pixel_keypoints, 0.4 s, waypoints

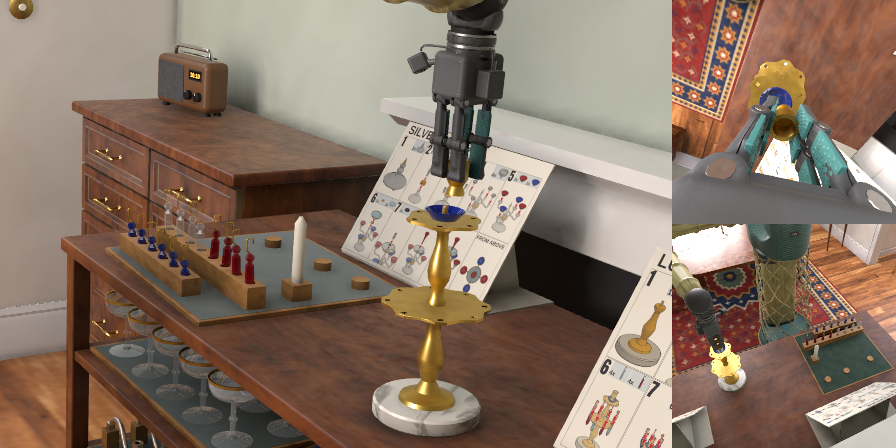R 162 -79 1479, -7 96 27, 72 -13 68, 26. Base. Camera 657, 7 -96 -26

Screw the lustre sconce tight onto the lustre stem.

R634278487619416493629414481 B500500500
